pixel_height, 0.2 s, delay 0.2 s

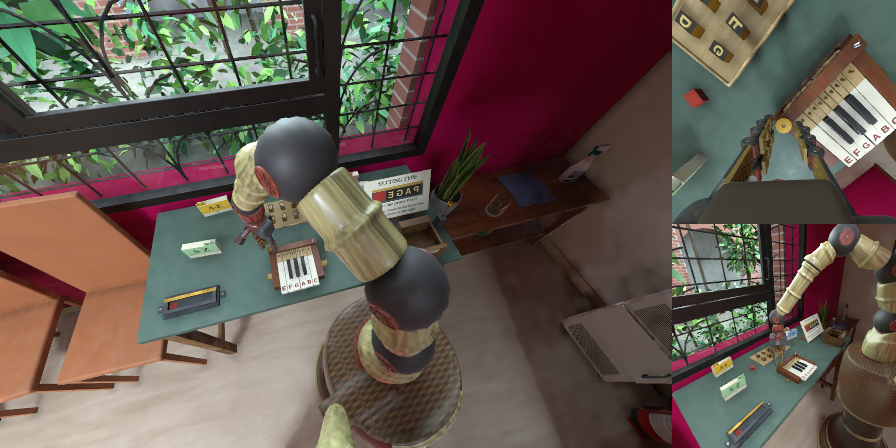R -251 817 429, 0 100 1, 86 0 -52, 34. Base. Camera 905, 0 84 54, 100 0 0

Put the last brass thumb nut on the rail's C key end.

R278238093500472500510 B500500500
